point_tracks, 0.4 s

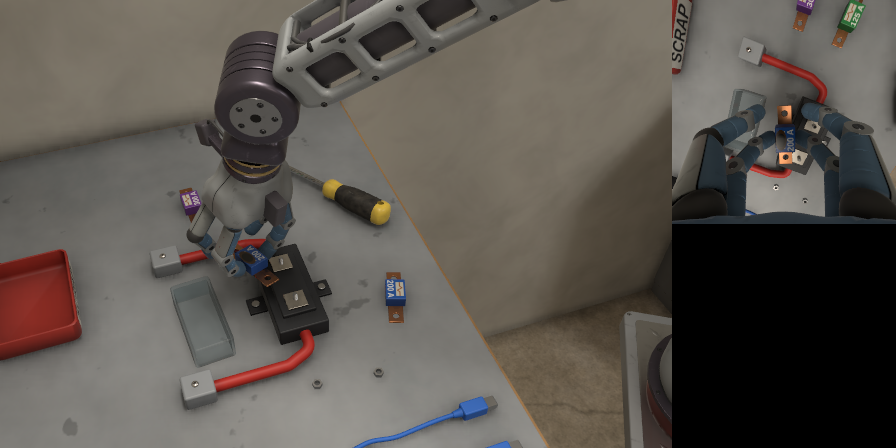R -110 27 873, -17 59 79, 74 -45 50, 40, tips 18 -28 147, 18 28 147, -18 19 149, -18 -17 148. Base. Camera 715, 0 -71 -70
0: (248.8, 180.1, 0.779)
1: (219.6, 258.0, 0.858)
2: (261.1, 234.2, 0.888)
3: (0.018, -0.028, 0.147)
4: (0.018, 0.028, 0.147)
5: (-0.018, 0.019, 0.149)
6: (-0.018, -0.017, 0.148)
base: (0.000, 0.000, 0.000)

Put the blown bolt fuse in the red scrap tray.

0: (183.2, 175.2, 0.787)
1: (158.0, 270.7, 0.842)
2: (172.2, 235.1, 0.887)
3: (0.018, -0.027, 0.147)
5: (-0.018, 0.013, 0.147)
6: (-0.018, -0.011, 0.146)
